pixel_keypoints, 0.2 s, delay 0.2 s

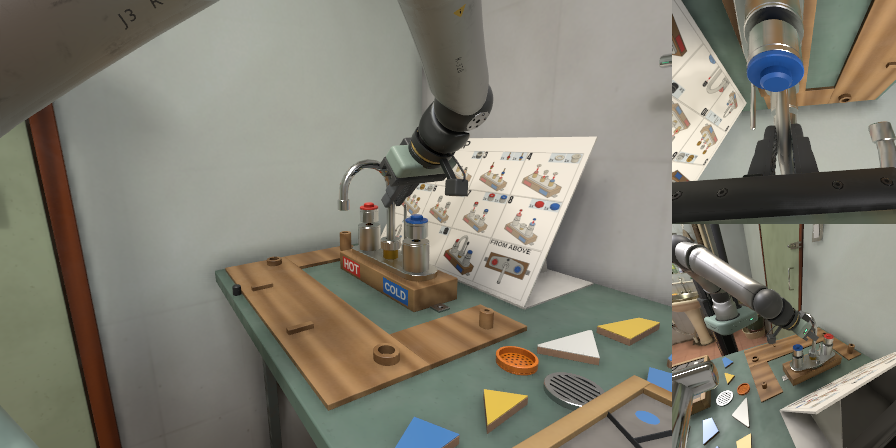R 105 -46 697, -31 54 78, -88 14 -45, 15. Base. Camera 285, -4 -97 -23

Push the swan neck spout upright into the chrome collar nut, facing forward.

R588410506563473503550476507 B500500500
